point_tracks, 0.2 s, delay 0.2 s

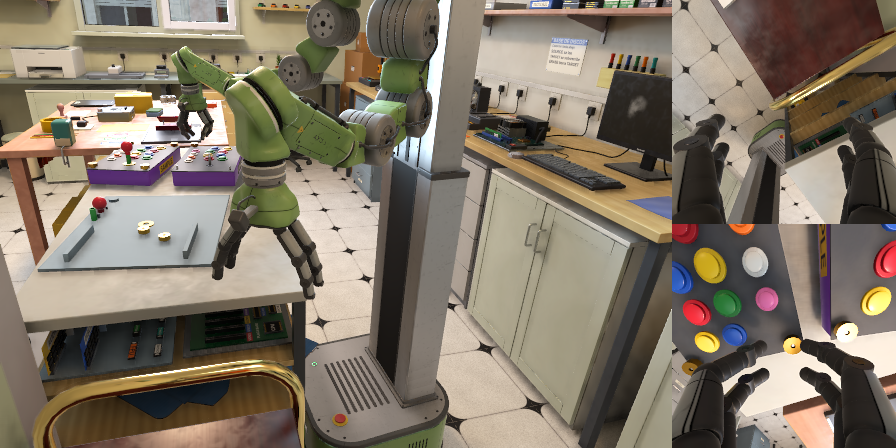R -499 -322 1638, 0 87 50, -99 -8 14, 36, tips 18 -26 146, 18 26 146, -18 26 146, -18 -26 147. L -103 77 686, -3 91 41, -95 -15 27, 126, tips 18 74 147, 18 -74 147, -18 -74 147, -18 74 147. Base. Camera 494, 3 -91 -41
0: (191.1, 100.1, 1.579)
1: (203.7, 133.9, 1.635)
2: (189.0, 133.1, 1.642)
3: (0.018, -0.026, 0.146)
4: (0.018, 0.026, 0.146)
5: (-0.018, 0.026, 0.146)
6: (-0.018, -0.026, 0.147)
10: (264.0, 200.0, 0.637)
11: (223.6, 265.6, 0.705)
12: (312.0, 283.5, 0.666)
13: (0.018, 0.074, 0.147)
14: (0.018, -0.074, 0.147)
15: (-0.018, -0.074, 0.147)
16: (-0.018, 0.074, 0.147)
base: (0.000, 0.000, 0.000)

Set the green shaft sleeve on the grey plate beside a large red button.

0: (194.8, 97.1, 1.533)
1: (207.2, 131.1, 1.599)
2: (190.8, 132.7, 1.579)
5: (-0.018, 0.025, 0.147)
6: (-0.018, -0.025, 0.147)
10: (264.1, 200.2, 0.636)
11: (223.5, 265.6, 0.705)
12: (312.0, 283.6, 0.666)
